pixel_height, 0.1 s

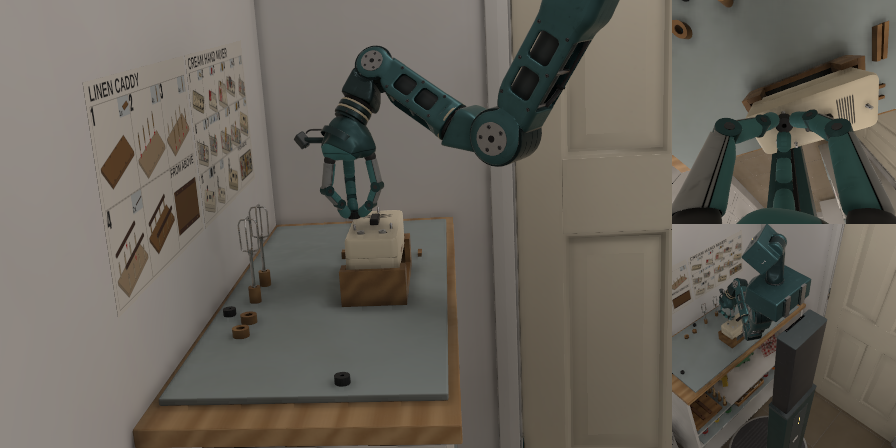R 2 361 1483, 1 100 2, 84 -1 54, 16, tips 0 -16 152, 14 8 152, -15 8 152. Base. Camera 527, -2 25 97, 100 8 0

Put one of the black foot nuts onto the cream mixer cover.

R352213156501500500485t500507497i490495495m510494495 B500500500
